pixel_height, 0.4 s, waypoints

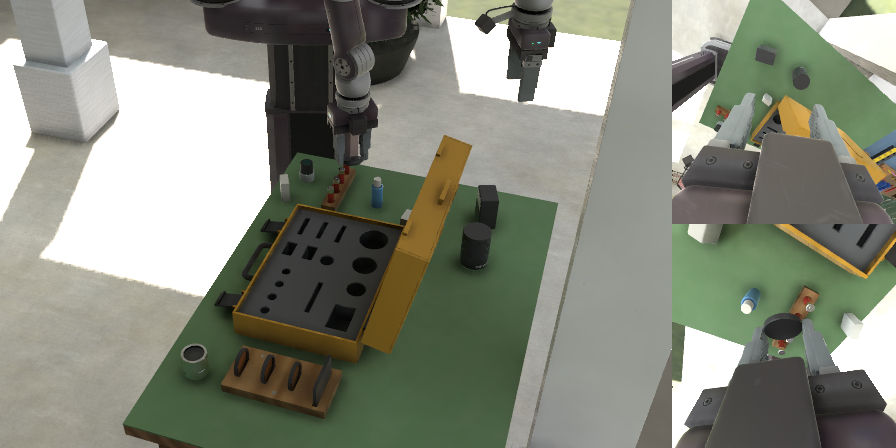R 31 1040 1482, -1 100 0, -95 -1 -31, 44. L 337 803 1369, 0 100 0, 10 0 -99, 69. Base. Camera 1177, 0 64 77, 100 0 0

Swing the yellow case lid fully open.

R351153137500500500493 L520083374500500500501 B515435634
